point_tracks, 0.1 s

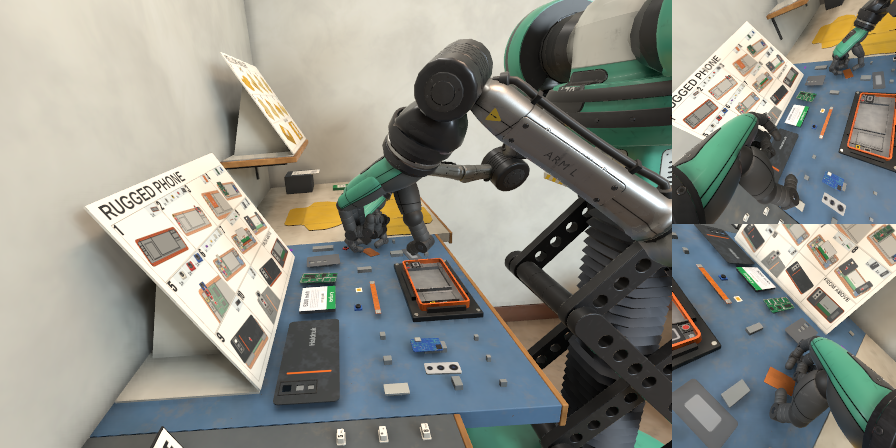R 80 66 863, 15 97 18, -90 21 -39, 17, tips 16 24 107, 17 70 107, 6 43 74, -10 40 66, -22 39 59. L 68 30 460, 19 88 42, 75 15 -65, 36, tips 15 -12 112, 15 -82 113, 7 -44 75, -10 -40 66, -21 -39 60. Base. Camera 349, -8 -94 -32
0: (361.4, 201.4, 0.841)
1: (375.1, 248.7, 0.870)
2: (361.6, 252.5, 0.856)
3: (0.016, 0.024, 0.107)
4: (0.017, 0.070, 0.107)
5: (0.006, 0.043, 0.074)
6: (-0.010, 0.040, 0.066)
7: (-0.022, 0.039, 0.059)
10: (374.4, 155.5, 0.409)
11: (407.3, 250.5, 0.442)
12: (370.3, 242.1, 0.478)
13: (0.015, -0.012, 0.112)
14: (0.015, -0.082, 0.113)
15: (0.007, -0.044, 0.075)
16: (-0.010, -0.040, 0.066)
17: (-0.021, -0.039, 0.060)
base: (0.000, 0.000, 0.000)

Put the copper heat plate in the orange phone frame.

0: (362.5, 204.5, 0.842)
1: (375.6, 251.9, 0.871)
2: (362.2, 255.6, 0.856)
4: (0.017, 0.070, 0.108)
5: (0.006, 0.044, 0.073)
6: (-0.011, 0.040, 0.066)
7: (-0.021, 0.039, 0.059)
10: (374.4, 155.4, 0.409)
11: (407.5, 250.4, 0.442)
12: (370.2, 241.9, 0.478)
16: (-0.010, -0.040, 0.065)
